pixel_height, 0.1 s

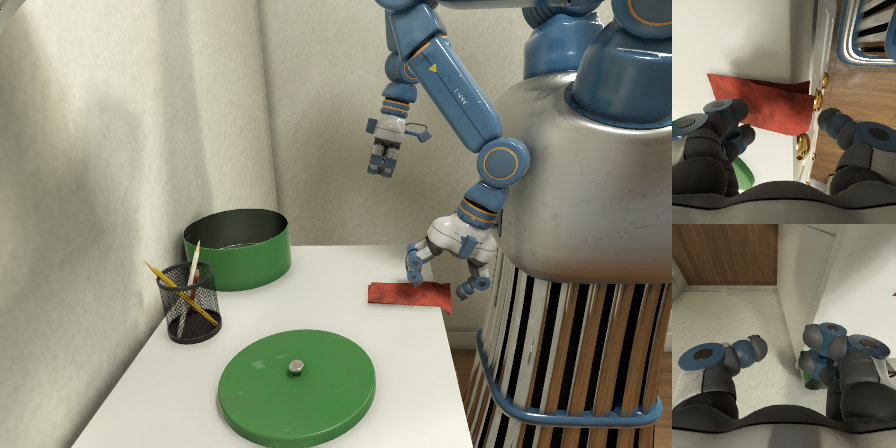R 82 288 987, -27 95 -15, -5 -17 -98, 30, tips 0 -27 108, 15 26 110, -16 26 110. L 156 394 681, -39 92 2, 92 39 -7, 62, tips 0 44 113, 15 -42 114, -15 -41 114. Camera 424, -2 39 92, 100 4 0

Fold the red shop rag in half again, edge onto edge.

R379168135500500500501t500501500i500500500m500499500 L439291006502500517500t500500500i500501499m500500500
